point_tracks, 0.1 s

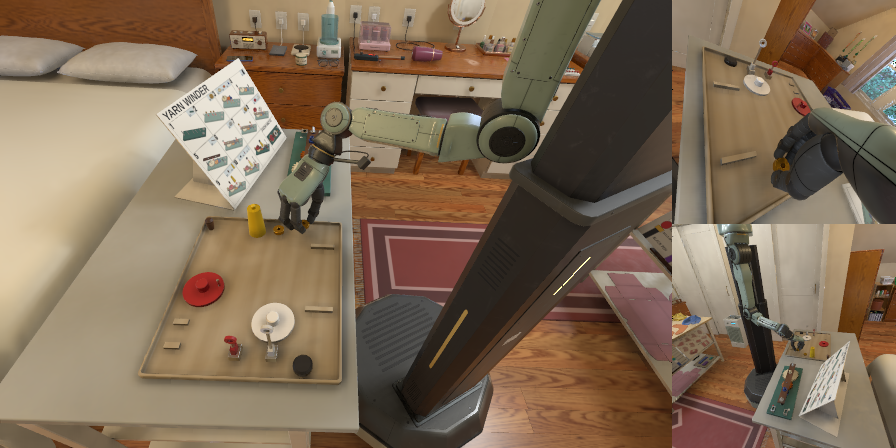R -80 -5 812, -5 71 70, -73 46 -51, 18, tips 19 36 148, 31 72 150, 7 75 150, -14 50 69. Base. Camera 630, 5 -71 -70
0: (302.4, 183.6, 0.727)
1: (309.0, 217.8, 0.822)
2: (297.4, 224.6, 0.802)
3: (0.019, 0.036, 0.148)
4: (0.031, 0.072, 0.150)
5: (0.007, 0.075, 0.150)
6: (-0.014, 0.050, 0.069)
base: (0.000, 0.000, 0.000)

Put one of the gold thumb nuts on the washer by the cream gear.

0: (302.4, 182.1, 0.729)
1: (306.8, 217.7, 0.820)
2: (299.8, 221.8, 0.808)
3: (0.022, 0.058, 0.141)
4: (0.029, 0.059, 0.146)
5: (0.007, 0.063, 0.145)
6: (-0.014, 0.051, 0.068)
